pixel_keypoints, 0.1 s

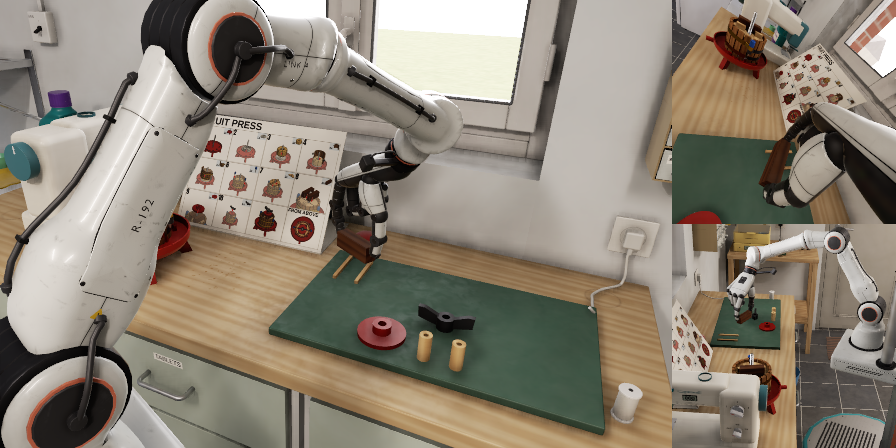R 40 24 993, -5 90 44, -59 -38 71, 58, tips 21 11 177, 22 118 178, 9 63 90, -14 60 80, -31 59 73. Base. Camera 582, 3 -91 -42

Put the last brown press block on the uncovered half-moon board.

R498416505502511509487491502t501524498i502476497m500501499r500500500l501500500 B500500500
